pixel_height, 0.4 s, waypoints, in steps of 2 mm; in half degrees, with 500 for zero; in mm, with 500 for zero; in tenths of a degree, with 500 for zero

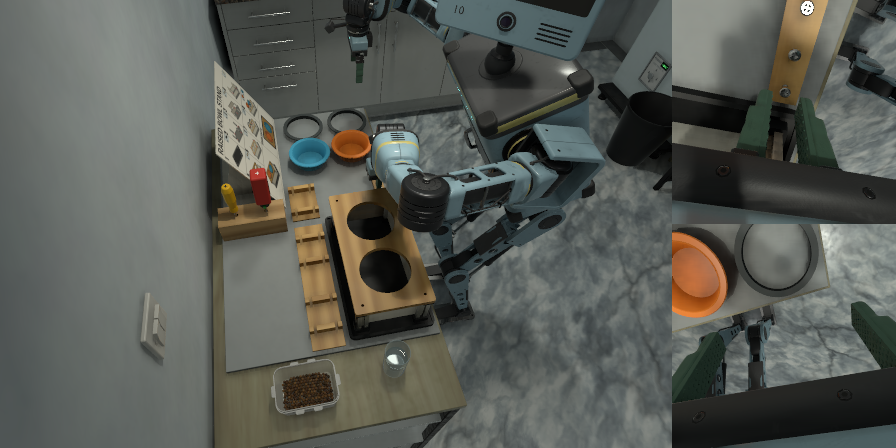R 52 804 1207, -1 100 -1, -11 0 99, 110. L 128 965 829, -1 100 0, 98 1 18, 22. Base. Camera 1858, -1 81 59, 100 2 0

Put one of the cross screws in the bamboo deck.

R355067527 L382194432
